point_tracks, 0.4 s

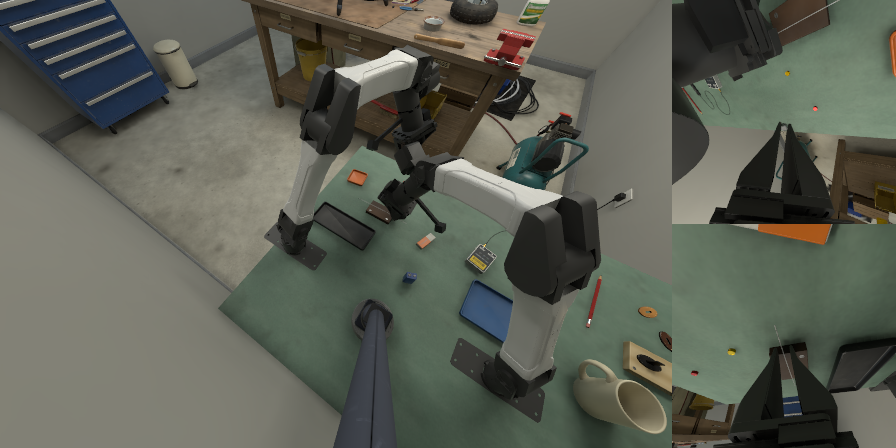R 192 -24 710, -29 28 91, -56 73 -40, 16. L 209 -185 668, 42 65 63, -33 -54 77, 9. Camera 628, 0 -49 -87
0: (419.5, 201.3, 0.600)
1: (398.0, 211.3, 0.717)
2: (392.9, 219.4, 0.702)
10: (395.2, 123.6, 0.592)
11: (402.3, 159.6, 0.680)
12: (407.9, 162.8, 0.657)

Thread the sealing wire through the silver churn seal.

0: (419.5, 201.3, 0.600)
1: (397.3, 212.5, 0.715)
2: (393.6, 218.3, 0.705)
10: (395.1, 123.6, 0.592)
11: (402.7, 159.9, 0.678)
12: (407.4, 162.5, 0.659)
